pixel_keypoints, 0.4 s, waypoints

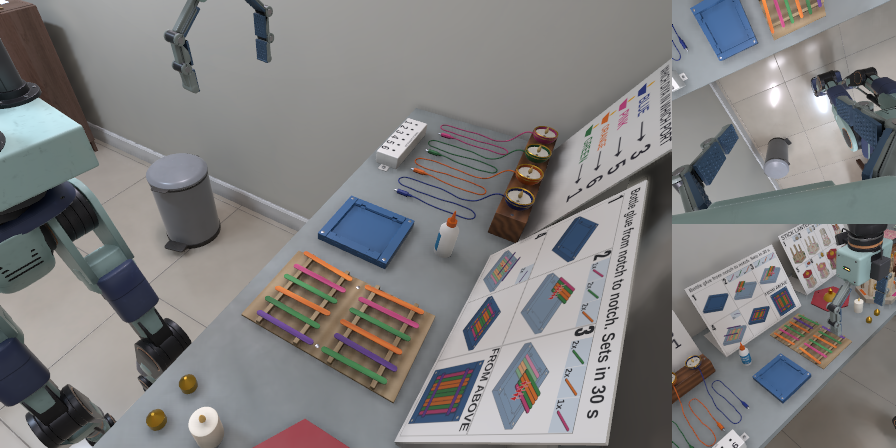R -169 -239 646, -3 72 69, -61 53 -58, 138. Base. Camera 606, 3 -72 -69

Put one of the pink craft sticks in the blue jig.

R382152500 B500555500
